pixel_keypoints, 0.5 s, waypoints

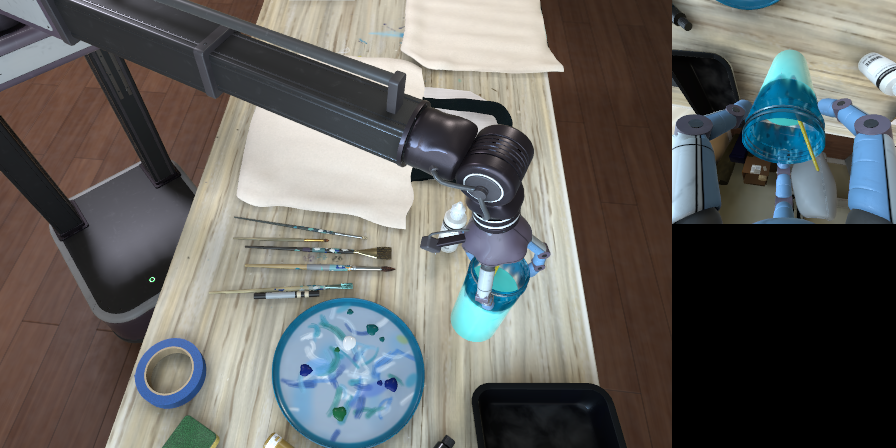R 247 78 748, 27 59 76, 44 -78 45, 81, tips 0 -48 147, 44 25 147, -41 23 147. Camera 862, -2 -55 -83

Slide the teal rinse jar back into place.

R656512511649613514666544505t501522495i475481494m516487496
